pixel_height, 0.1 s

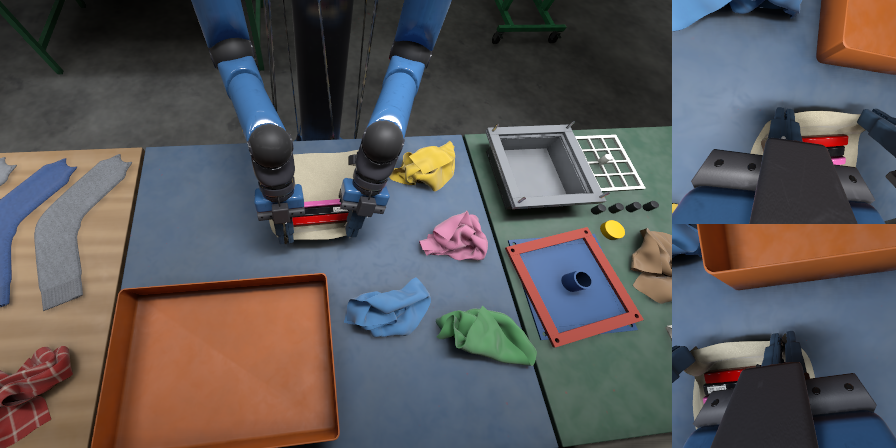R -77 646 239, 6 91 -42, -99 -1 -16, 10. L 73 646 258, -17 89 -43, -98 -18 2, 2. Base. Camera 704, 5 92 39, 100 -6 0

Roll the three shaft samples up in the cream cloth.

R284230064490500499496 L351224063491500498498 B500500500
